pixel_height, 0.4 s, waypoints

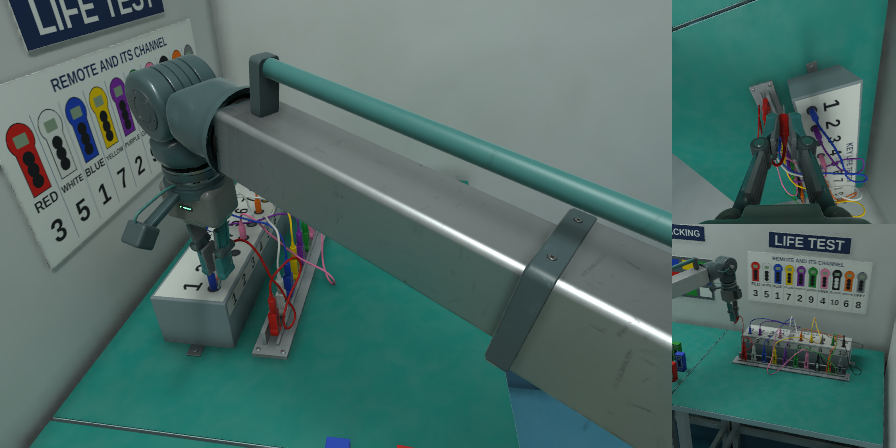R -168 352 471, -2 99 11, -92 -6 39, 11. Base. Camera 538, -2 53 85, 100 4 0

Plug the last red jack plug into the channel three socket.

R231228200546428492489 B500500500
